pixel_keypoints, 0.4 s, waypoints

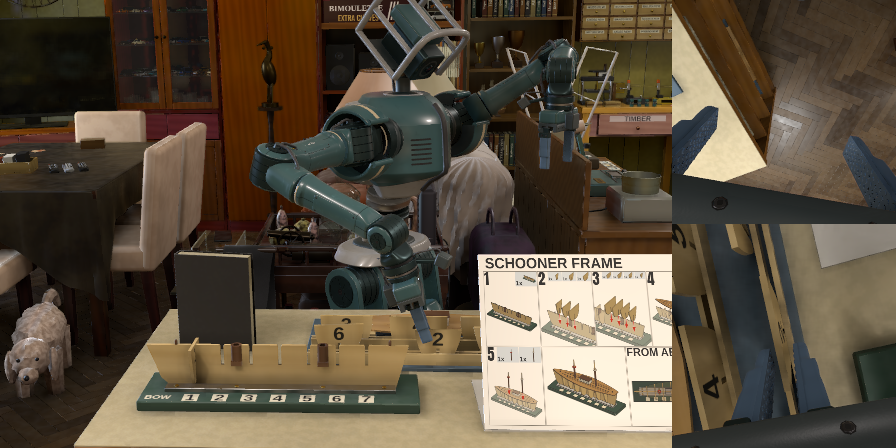R 170 208 1577, 36 91 21, -7 26 -96, 18. L 523 -152 1966, 2 97 25, 64 -20 74, 110. Base. Camera 667, -2 -97 -25

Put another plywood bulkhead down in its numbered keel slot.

R566580501587661495588667506 L720328500 B500500500
